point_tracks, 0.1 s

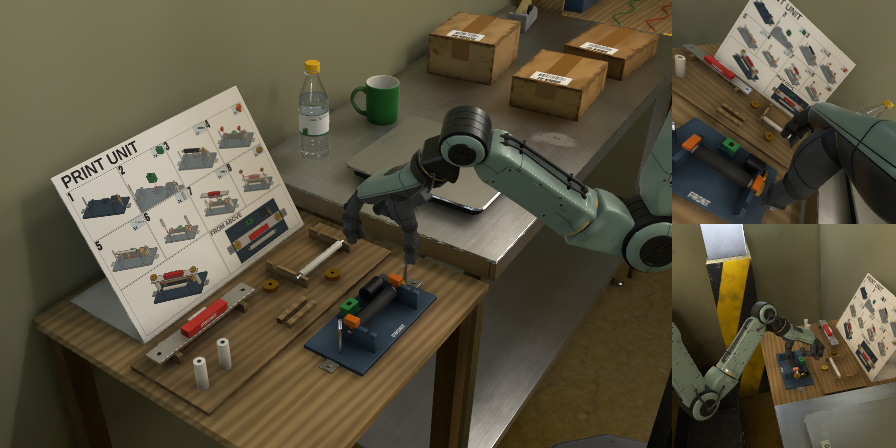R 77 32 1281, 1 82 57, -81 -33 49, 88, tips 19 1 149, 30 110 150, 8 107 150, -13 49 79. Base. Camera 813, -2 -83 -56
0: (383.0, 180.7, 1.213)
1: (408.8, 253.2, 1.255)
2: (354.4, 231.3, 1.307)
3: (0.019, 0.001, 0.149)
4: (0.030, 0.110, 0.150)
5: (0.008, 0.107, 0.150)
6: (-0.013, 0.049, 0.079)
base: (0.000, 0.000, 0.000)

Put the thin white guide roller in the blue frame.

0: (378.2, 179.8, 1.220)
1: (399.1, 250.5, 1.266)
2: (352.2, 230.7, 1.311)
3: (0.019, 0.007, 0.149)
4: (0.030, 0.100, 0.150)
5: (0.008, 0.096, 0.150)
6: (-0.013, 0.049, 0.080)
